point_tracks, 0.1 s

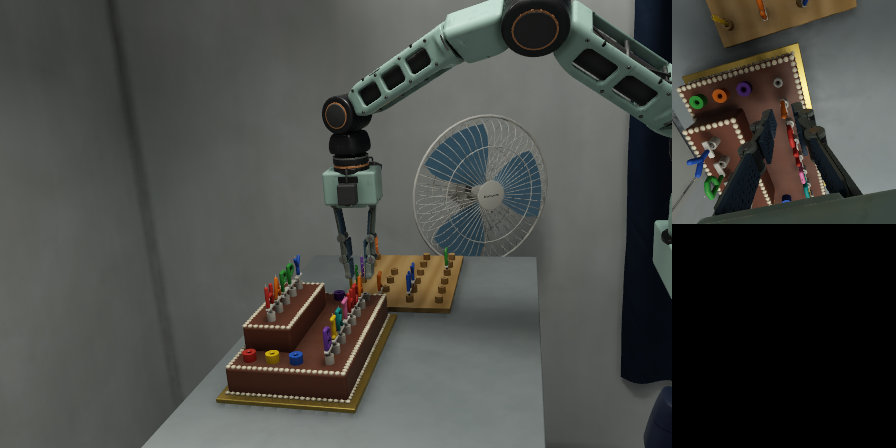R 43 77 1201, 8 96 27, 96 0 -28, 24. Base. Camera 539, -8 -96 -27
0: (353.3, 202.0, 1.169)
1: (346.6, 265.0, 1.207)
2: (369.9, 265.3, 1.195)
base: (0.000, 0.000, 0.000)

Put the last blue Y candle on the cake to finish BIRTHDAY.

0: (360.1, 180.6, 1.182)
1: (353.3, 243.6, 1.220)
2: (376.5, 243.7, 1.207)
